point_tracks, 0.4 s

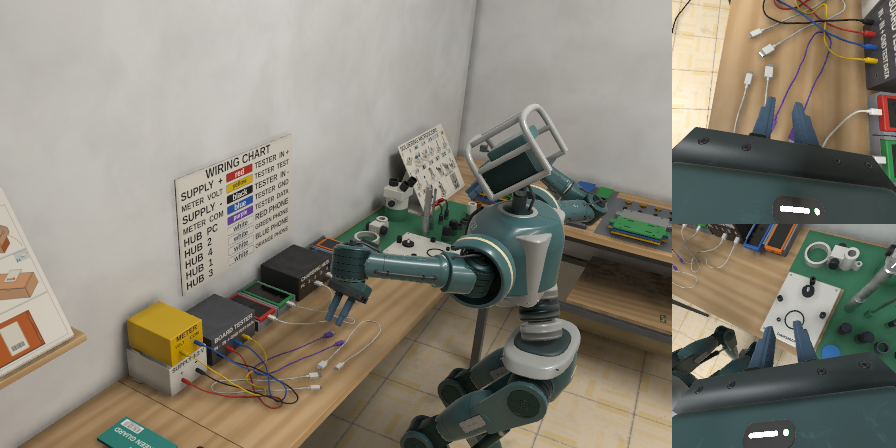R 456 -104 2212, -70 67 26, -7 -42 90, 26. L -4 260 1793, -44 88 -17, -79 -29 55, 25. Base. Camera 1087, 4 -90 -43
0: (497.0, 167.6, 2.181)
1: (471.7, 194.8, 2.191)
2: (468.2, 189.6, 2.232)
10: (352.6, 279.0, 1.813)
11: (327.0, 315.2, 1.805)
12: (339.9, 321.2, 1.780)
base: (0.000, 0.000, 0.000)

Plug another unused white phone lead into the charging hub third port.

0: (497.1, 167.5, 2.180)
1: (471.8, 194.7, 2.191)
2: (468.3, 189.5, 2.232)
10: (350.2, 296.5, 1.780)
11: (325.3, 334.4, 1.768)
12: (339.0, 340.4, 1.745)
